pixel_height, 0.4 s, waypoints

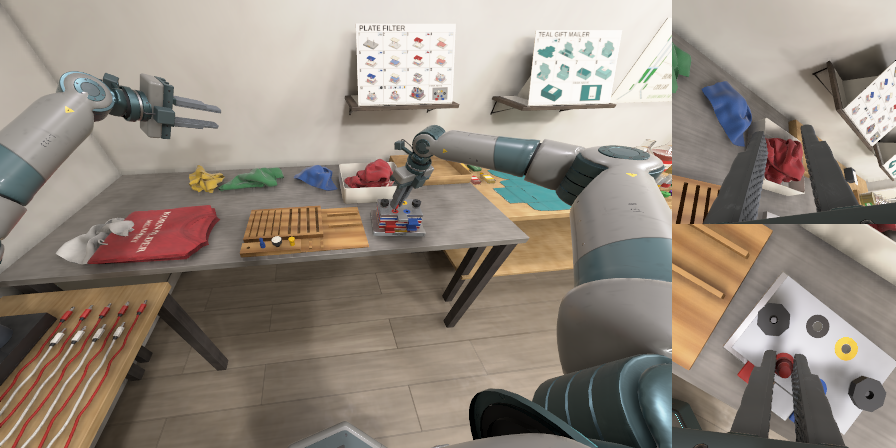R 221 480 665, -13 97 23, 88 0 48, 16. L -354 194 693, 52 35 78, 44 -89 11, 34. Base. Head -18 41. Camera 610, 0 66 75, 100 0 0

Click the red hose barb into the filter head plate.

R395205119500500501492 L213116416 B500500500
